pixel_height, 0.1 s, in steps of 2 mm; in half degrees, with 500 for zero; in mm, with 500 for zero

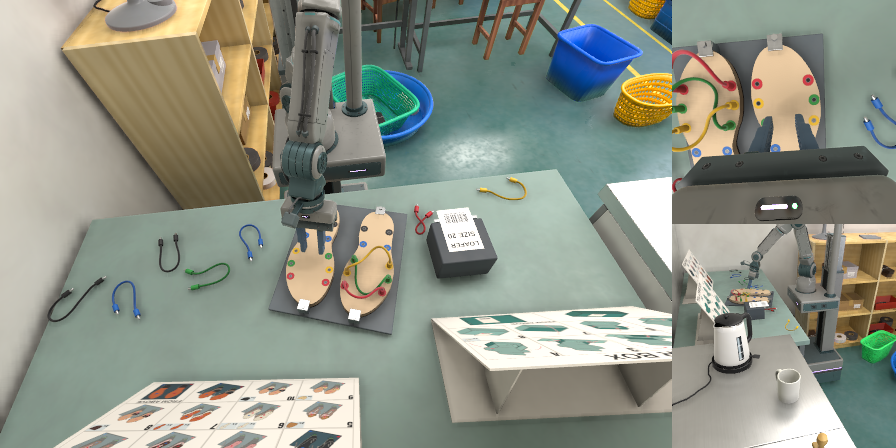R -103 644 384, -5 96 -28, -98 1 21, 31. Camera 1516, -6 82 57, 100 8 0

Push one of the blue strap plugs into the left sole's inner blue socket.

R303244435514527495502
